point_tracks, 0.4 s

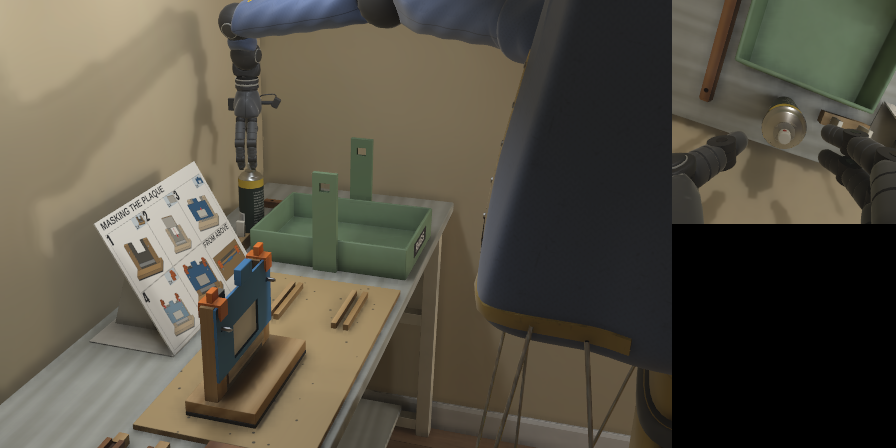R -227 -179 2142, -1 93 37, -1 37 -93, 80, tips 0 -52 177, 15 50 178, -15 51 178. Camera 843, 1 -93 -37
0: (246.9, 109.8, 2.098)
1: (250.5, 149.3, 2.188)
2: (246.4, 160.3, 2.095)
3: (0.000, -0.052, 0.177)
4: (0.015, 0.050, 0.178)
5: (-0.015, 0.051, 0.178)

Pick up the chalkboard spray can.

0: (247.4, 137.8, 2.125)
1: (250.8, 175.6, 2.216)
2: (246.7, 187.7, 2.122)
4: (0.015, 0.051, 0.178)
5: (-0.015, 0.050, 0.178)
